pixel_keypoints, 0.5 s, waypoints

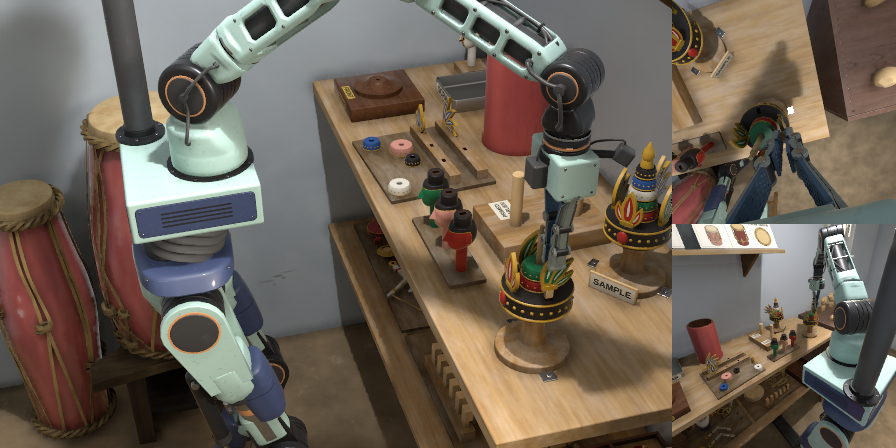R 320 45 1409, 4 84 55, 23 52 -82, 7. Base. Camera 1045, -4 -83 -55

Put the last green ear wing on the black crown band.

R722450505713549503718560507 B500500500
